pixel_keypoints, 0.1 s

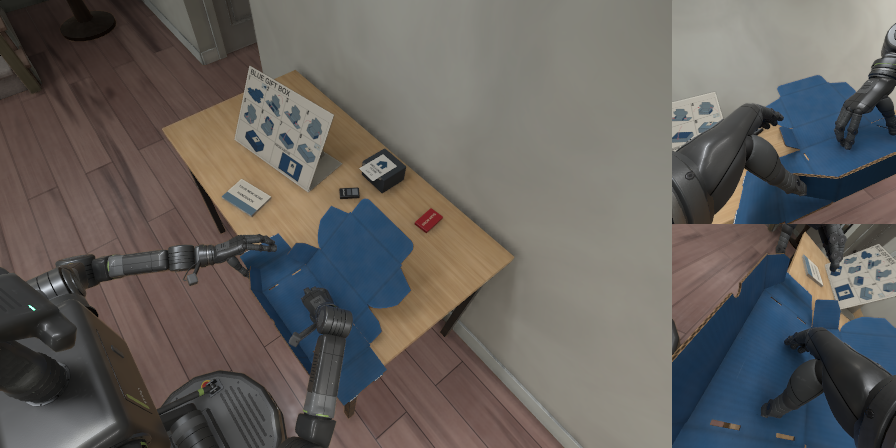R -61 267 1121, 4 52 85, -50 -73 47, 96, tips 16 -12 122, 21 106 124, 4 107 125, -13 107 122, -28 104 102. L -223 113 1133, 74 44 51, -62 73 27, 96, tips 15 14 122, 21 -106 124, 4 -106 126, -13 -107 122, -28 -104 102. Base. Camera 1091, -1 -56 -83

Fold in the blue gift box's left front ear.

R475615508487659507469615505t499504501i500501500m503493502r500500500l500500500 L401531488425577489447535488t501498501i500501500m500500500 B500500500
